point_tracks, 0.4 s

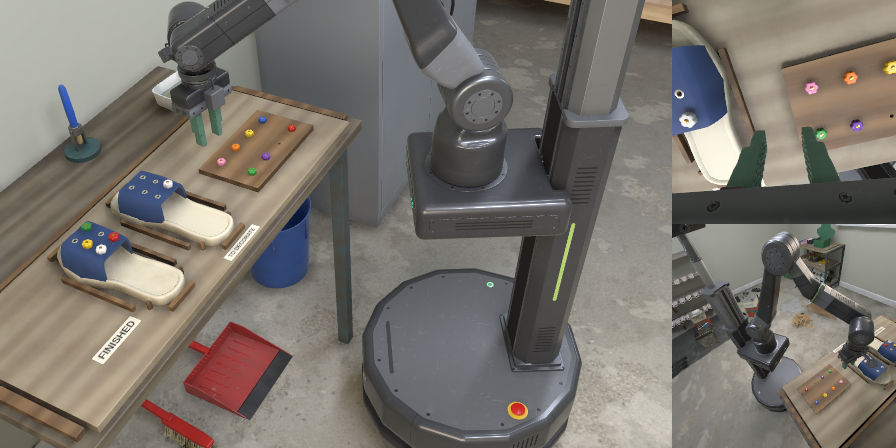R -246 -175 1442, 3 73 68, 60 -56 57, 32. Base. Camera 996, -4 -73 -69
0: (198.2, 79.4, 1.361)
1: (198.3, 139.5, 1.427)
2: (217.2, 126.3, 1.458)
base: (0.000, 0.000, 0.000)

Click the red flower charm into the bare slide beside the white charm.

0: (236.0, 59.8, 1.412)
1: (233.7, 118.0, 1.481)
2: (253.5, 106.6, 1.507)
